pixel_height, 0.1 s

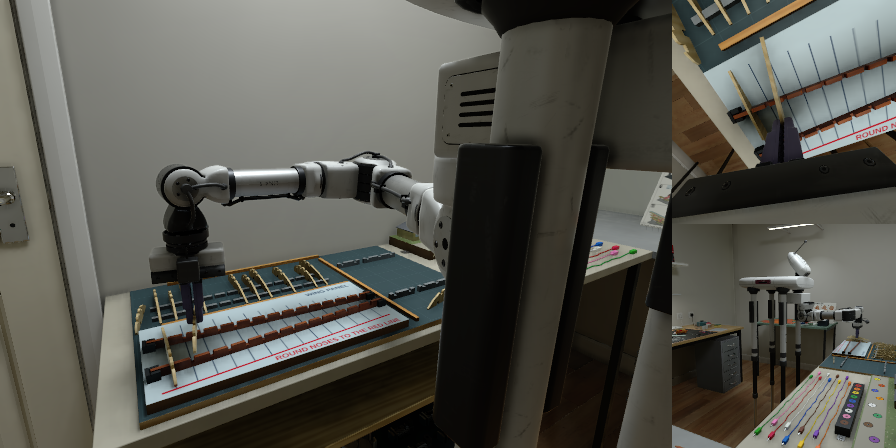R -245 298 568, 0 100 1, 94 0 33, 3. Base. Camera 388, 0 24 97, 100 0 0

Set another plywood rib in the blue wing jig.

R186322084500481500497
